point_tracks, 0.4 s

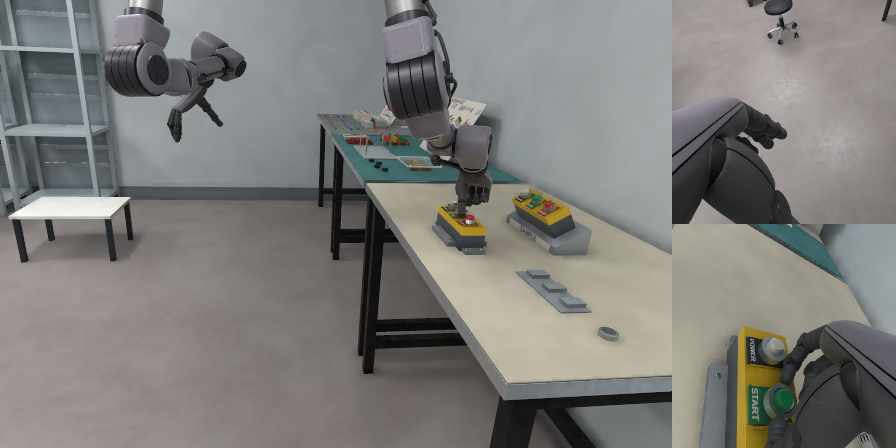R 320 -24 1140, -3 94 34, 40 -30 87, 19, tips 16 23 108, 23 70 110, 5 43 74, -11 40 65, -27 38 59. L -382 -266 1258, 19 76 62, 96 -27 4, 96, tips 15 12 123, 26 -105 124, 5 -106 125, -16 -106 122, -40 -102 103. Base. Camera 1211, 4 -94 -34
0: (468.3, 166.5, 1.099)
1: (460.7, 215.5, 1.123)
2: (463.2, 211.2, 1.157)
3: (0.016, 0.023, 0.108)
4: (0.023, 0.070, 0.110)
5: (0.005, 0.043, 0.074)
6: (-0.011, 0.040, 0.065)
7: (-0.027, 0.038, 0.059)
10: (180.2, 86.5, 1.183)
11: (217.9, 121.8, 1.260)
12: (177.3, 132.9, 1.255)
13: (0.015, 0.012, 0.123)
14: (0.026, -0.105, 0.124)
15: (0.005, -0.106, 0.125)
16: (-0.016, -0.106, 0.122)
17: (-0.040, -0.102, 0.103)
base: (0.000, 0.000, 0.000)

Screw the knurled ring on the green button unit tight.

0: (468.8, 167.0, 1.098)
1: (460.8, 215.3, 1.127)
2: (463.0, 212.2, 1.151)
3: (0.016, 0.032, 0.108)
4: (0.023, 0.065, 0.110)
6: (-0.012, 0.040, 0.065)
7: (-0.027, 0.037, 0.059)
10: (180.3, 86.6, 1.183)
11: (218.0, 121.8, 1.260)
12: (177.4, 132.9, 1.255)
